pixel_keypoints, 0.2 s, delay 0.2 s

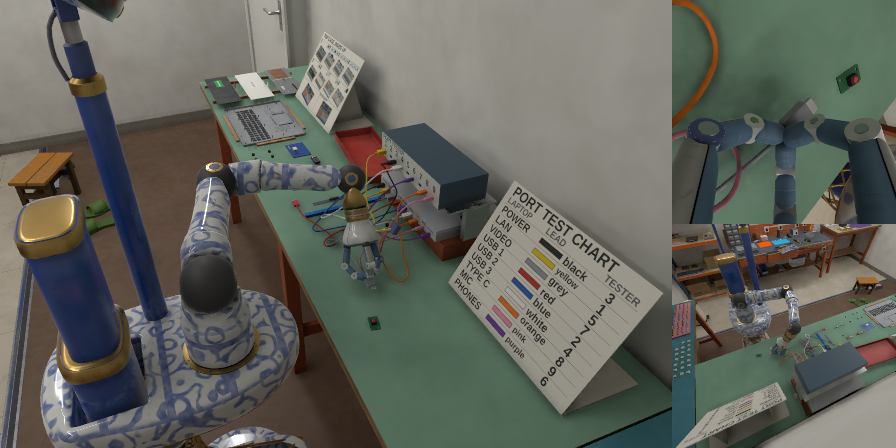R 79 137 1358, 17 98 5, -72 16 -67, 1, tips 0 -8 133, 7 4 129, -7 6 133. Base. Camera 1722, -3 -82 -57

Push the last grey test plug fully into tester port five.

R523510500532580498529582502t500510493i493496495m512491490 B500500500
